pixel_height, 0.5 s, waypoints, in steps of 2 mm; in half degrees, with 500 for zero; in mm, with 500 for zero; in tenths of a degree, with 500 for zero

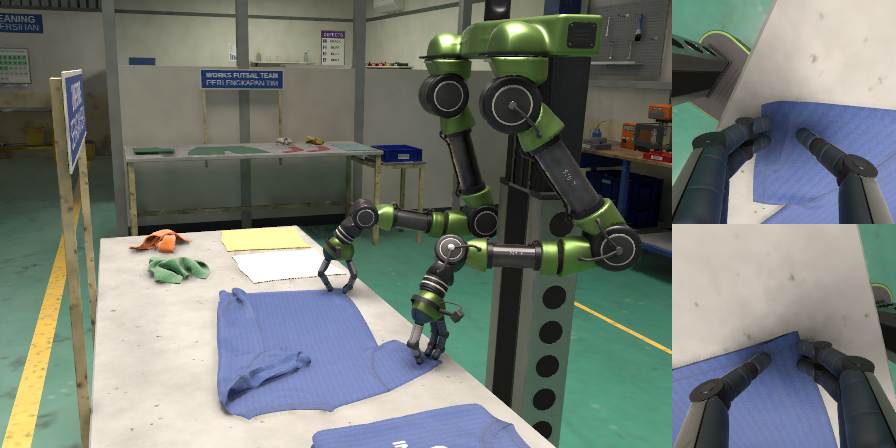R 15 623 1789, 0 100 0, 100 0 -4, 26, tips 0 -22 145, 12 21 146, -12 20 146. L 212 623 1335, 0 100 0, -71 0 -70, 26, tips 0 22 145, 12 -21 146, -12 -21 146. Base. Camera 1441, 0 23 97, 100 -1 0

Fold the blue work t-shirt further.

R335287407500500500486t500506500i500491500m500493500 L423356407500500500485t500491500i500507501m500507501 B500500500
